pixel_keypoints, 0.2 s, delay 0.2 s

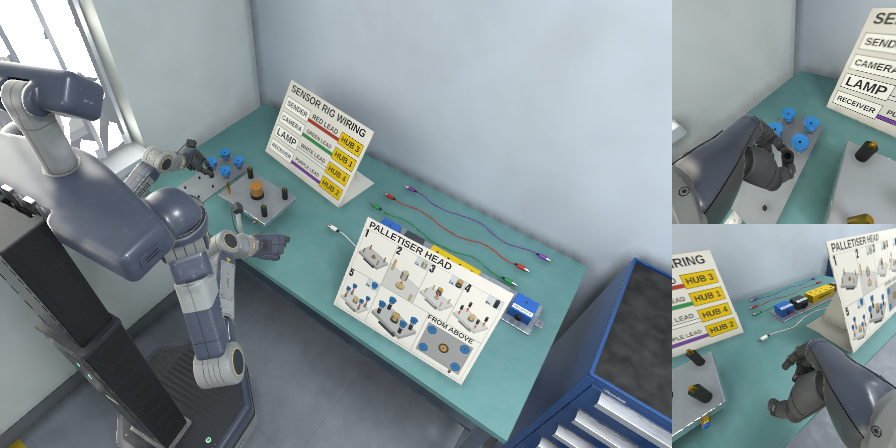R -189 49 1354, -5 1 100, 100 4 5, 32, tips 15 14 124, 16 79 125, 6 43 74, -10 40 66, -21 39 60. L -448 -192 1569, 51 46 72, 22 74 -63, 6, tips 15 -31 124, 16 -60 126, 7 -44 67, -10 -40 59, -21 -40 53. Base. Camera 1176, 4 -65 -76

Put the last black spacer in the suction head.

R434524500431522500445523500t501499500i500500500m500500500r500500499l500500500 L354380450381415454381411450t502486496i502515495m500499496r499498498l500499498 B500500500
